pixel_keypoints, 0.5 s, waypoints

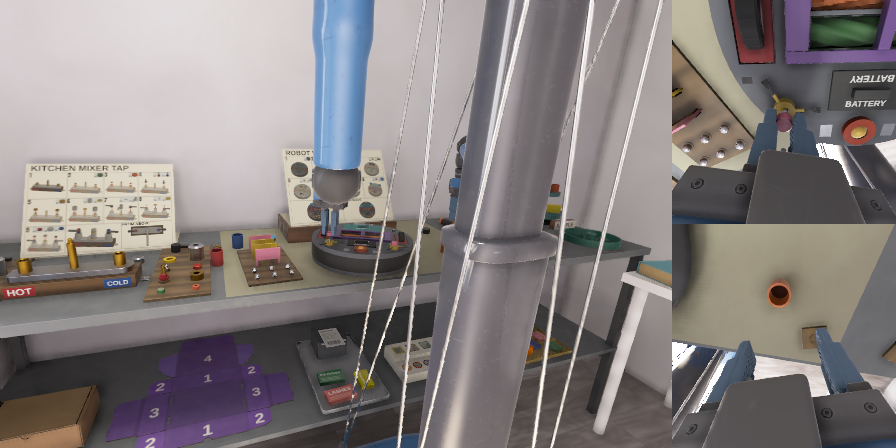R 418 -34 1177, -5 96 28, 75 -15 65, 67. L -19 19 1051, -4 96 28, 95 12 -29, 18. Base. Camera 422, 4 -96 -28

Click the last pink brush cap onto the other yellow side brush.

R661425586650476586660472582 L494449500497509502488506499 B500500500
